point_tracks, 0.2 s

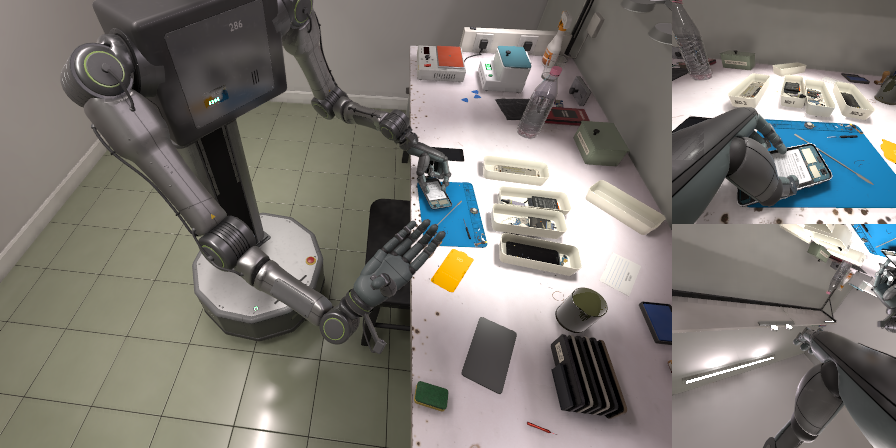R 148 54 714, 21 -59 -78, 71 -46 53, 114, tips 18 -44 125, 25 155 125, 5 154 126, -15 155 122, -37 148 100. L 327 -120 1236, 12 97 22, -98 15 -14, 23, tips 17 -28 148, 18 -85 149, 8 -54 74, -12 -51 67, -26 -50 60. Camera 1658, -1 -64 -77
0: (391.4, 280.3, 0.808)
1: (390.0, 269.4, 0.678)
2: (432.3, 234.6, 0.750)
3: (0.018, -0.044, 0.125)
4: (0.025, 0.155, 0.125)
5: (0.005, 0.154, 0.126)
6: (-0.015, 0.155, 0.122)
7: (-0.037, 0.148, 0.100)
10: (431.3, 150.3, 1.210)
11: (427.6, 187.9, 1.233)
12: (439.9, 186.0, 1.239)
13: (0.017, -0.028, 0.148)
14: (0.018, -0.085, 0.149)
15: (0.008, -0.054, 0.074)
16: (-0.012, -0.051, 0.067)
17: (-0.026, -0.050, 0.060)

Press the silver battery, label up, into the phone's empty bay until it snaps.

0: (391.4, 280.4, 0.808)
1: (390.0, 269.5, 0.678)
2: (432.2, 234.7, 0.750)
3: (0.017, -0.043, 0.125)
4: (0.025, 0.154, 0.125)
6: (-0.015, 0.156, 0.122)
7: (-0.037, 0.149, 0.098)
10: (431.2, 150.9, 1.212)
11: (429.7, 188.0, 1.236)
12: (437.7, 186.8, 1.240)
13: (0.019, -0.048, 0.143)
14: (0.020, -0.067, 0.144)
15: (0.008, -0.054, 0.075)
16: (-0.013, -0.051, 0.067)
